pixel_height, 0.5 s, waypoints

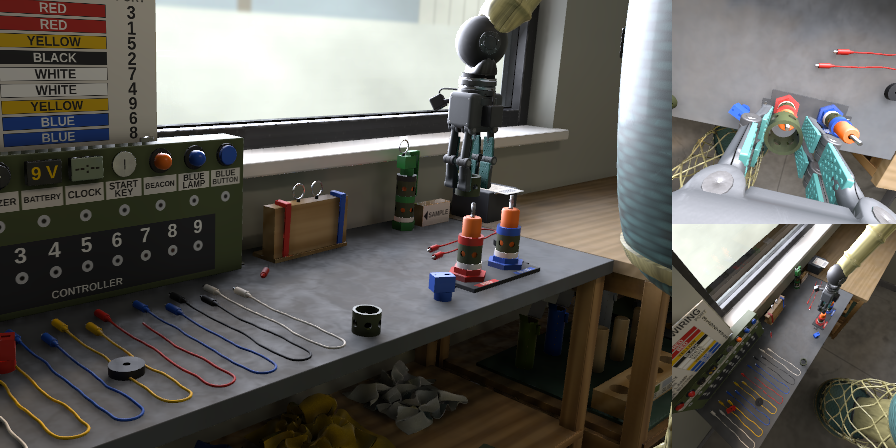R 242 234 1299, -1 100 0, 77 1 63, 40. Base. Camera 423, 1 24 97, 100 -5 0

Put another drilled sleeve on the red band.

R476179187500493500460 B500500500
